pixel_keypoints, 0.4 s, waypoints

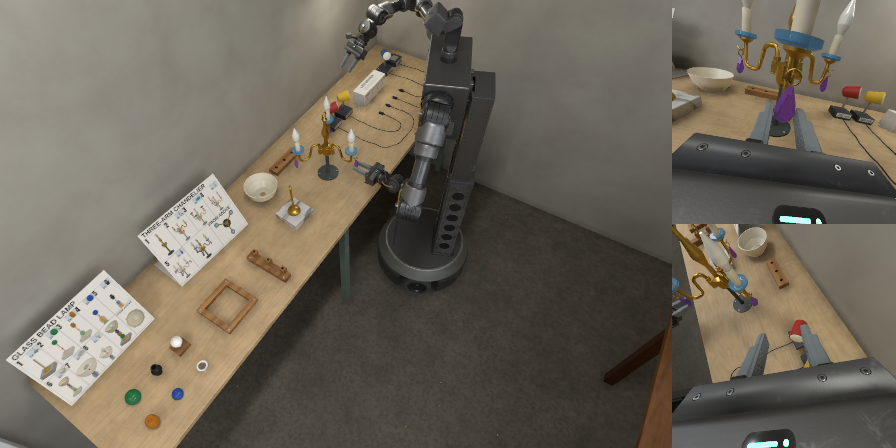R 51 -793 2320, -51 80 31, -65 -60 47, 46. L 103 -277 2196, -83 -43 34, 55 -68 49, 29. Base. Camera 1752, -4 -59 -80

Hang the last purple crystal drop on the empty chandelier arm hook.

R521233500513270500505262500 L540428505522407507516420503 B500500500
